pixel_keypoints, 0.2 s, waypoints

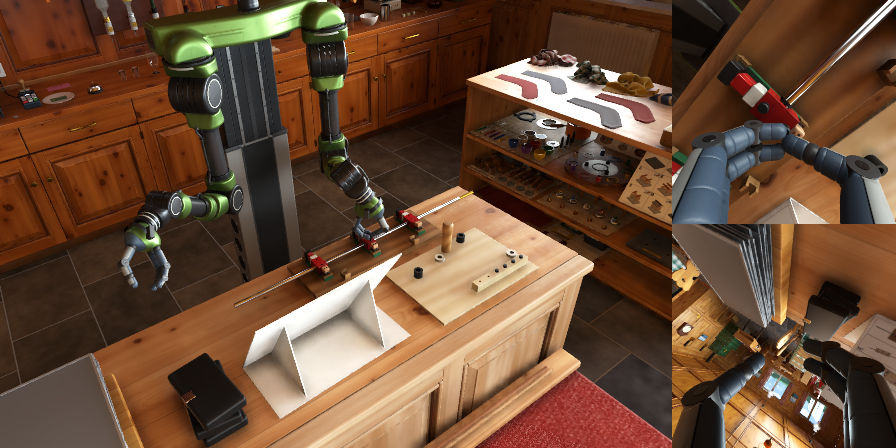R -461 142 1264, 19 91 -35, 64 15 75, 41, tips 0 -30 145, 12 29 147, -12 29 147. L 110 43 1690, 6 81 58, 96 11 -25, 0, tips 0 7 129, 12 -6 131, -12 -6 131. Base. Camera 1967, -6 -81 -58

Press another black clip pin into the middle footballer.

R307518500t500500501i500500501m500500501 L532474502t500498499i500501499m500502499 B500500500
